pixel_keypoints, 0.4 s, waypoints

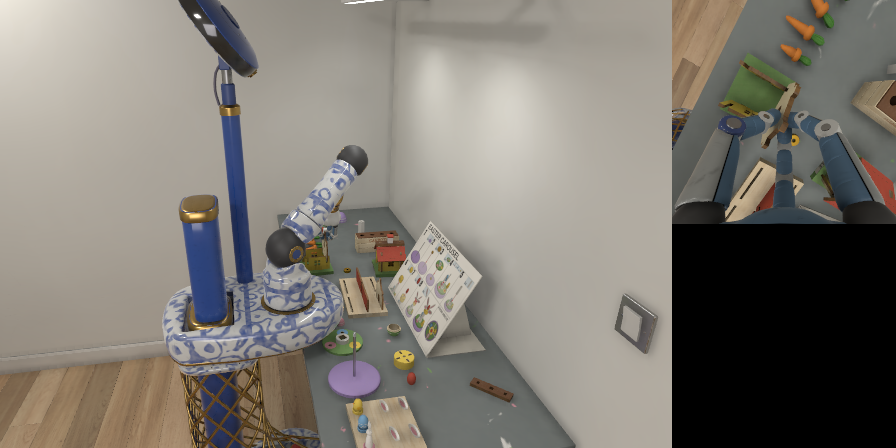R -40 50 1981, -14 74 66, 97 -3 24, 2, tips 0 -12 146, 4 5 146, -7 5 144. Base. Camera 953, -1 -92 -39

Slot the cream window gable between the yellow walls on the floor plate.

R493486501487519502491519500t500512494i491492494m509494494 B500500500
